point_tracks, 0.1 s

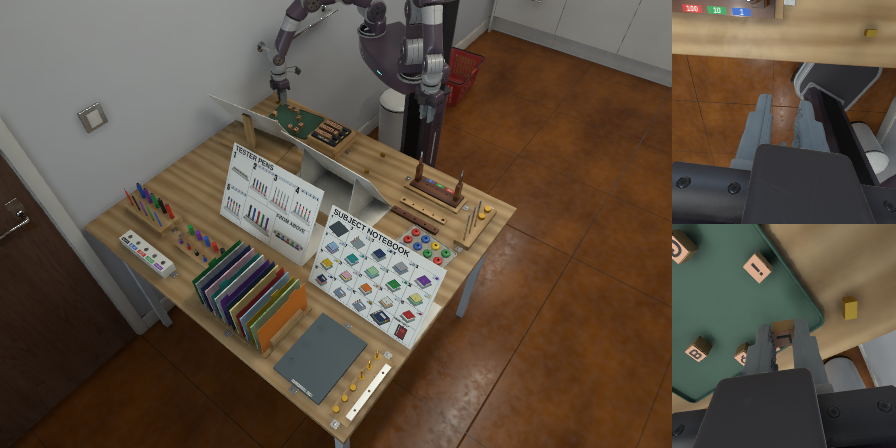R -250 -579 2251, 2 64 77, -54 -64 55, 19. L 341 -404 1814, 4 63 77, -70 -54 48, 23. Base. Camera 1420, -3 -64 -77
0: (278.6, 76.6, 2.159)
1: (283.5, 101.1, 2.240)
2: (279.5, 97.0, 2.262)
10: (429.0, 88.6, 1.721)
11: (421.1, 113.3, 1.824)
12: (430.2, 118.2, 1.803)
base: (0.000, 0.000, 0.000)

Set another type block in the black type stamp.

0: (281.2, 74.1, 2.129)
1: (285.6, 99.0, 2.210)
2: (282.7, 95.3, 2.230)
10: (429.0, 88.6, 1.721)
11: (421.1, 113.2, 1.824)
12: (430.1, 118.1, 1.803)
